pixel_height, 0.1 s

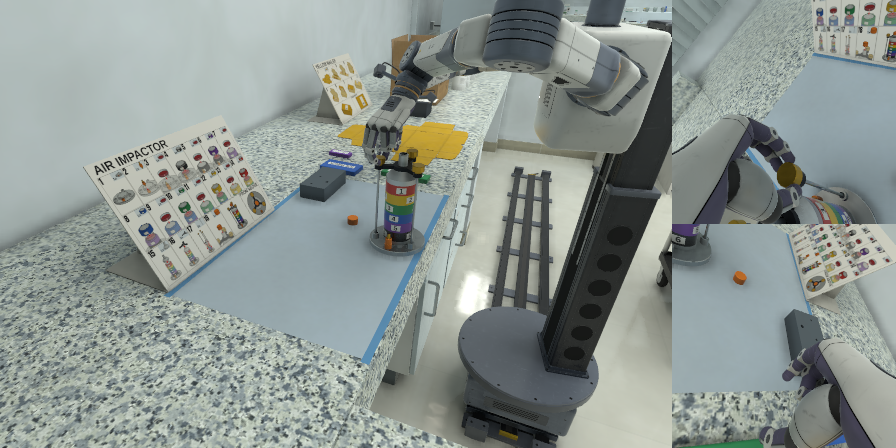R 166 454 1291, 0 100 0, -82 0 -57, 37, tips 15 11 125, 15 82 125, 6 44 74, -10 40 66, -21 39 60. L 100 338 907, 0 100 0, 72 0 70, 20, tips 16 -30 124, 23 -66 125, 6 -65 125, -10 -40 61, -20 -39 55. Base. Camera 567, 0 49 87, 100 0 0

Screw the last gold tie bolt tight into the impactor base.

R387148114500500500499t500500500i500500500m500500500r500500500l499500500 L379157228500553500485t501482494i499510497m500509497r500500497l500500498 B500500500
